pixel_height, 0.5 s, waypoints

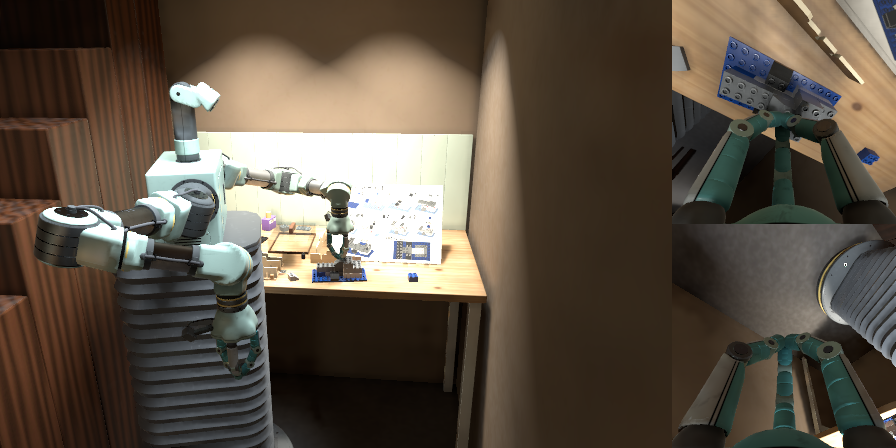R -205 641 888, 1 100 0, -1 0 100, 0, tips 0 -7 146, 7 5 146, -6 5 146. L 8 729 1676, 1 100 0, 52 -1 85, 0, tips 0 3 145, 5 -5 146, -5 -5 145. Base. Camera 810, 0 34 94, 100 1 0

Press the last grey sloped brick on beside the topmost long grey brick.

R238370170500500500500t500503499i496499498m504497498 L339250098499500501541t500474481i467521467m531521470 B500500500
